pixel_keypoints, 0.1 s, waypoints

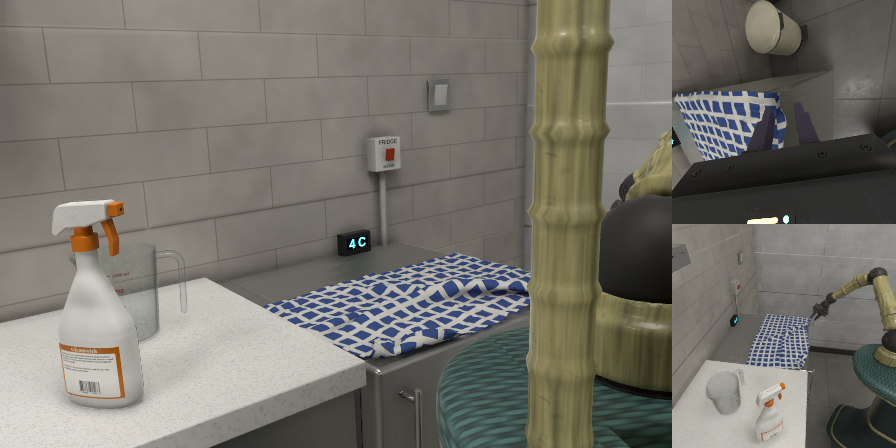R 509 115 1164, -9 76 64, 61 55 -57, 28. Camera 401, -5 -98 -21

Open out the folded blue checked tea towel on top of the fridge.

R790519491754577491777600491
